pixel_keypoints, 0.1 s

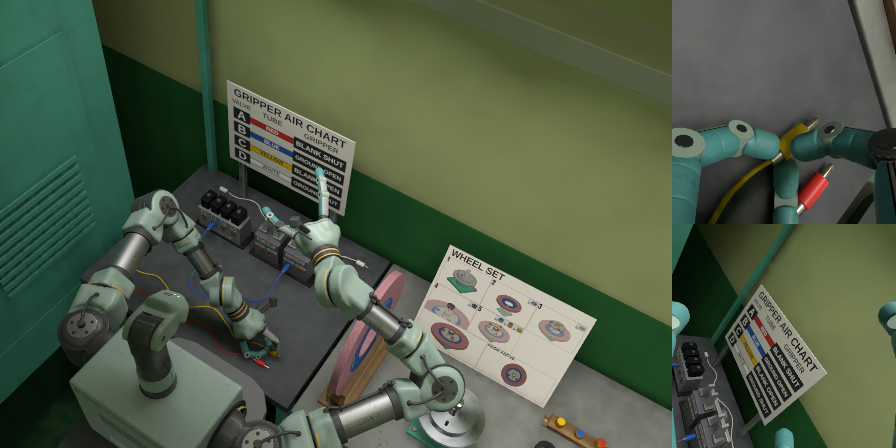R -69 -46 1394, -31 -71 64, 95 -26 16, 142, tips 0 -82 147, 71 41 147, -71 41 147. L -185 353 1809, 48 74 47, 76 -8 -65, 11, tips 0 14 131, 12 -5 133, -12 -5 132. Base. Camera 1637, 9 -63 -77

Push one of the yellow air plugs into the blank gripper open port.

R483527500 L410641495436684498431683494t500497500i493503495m507502496
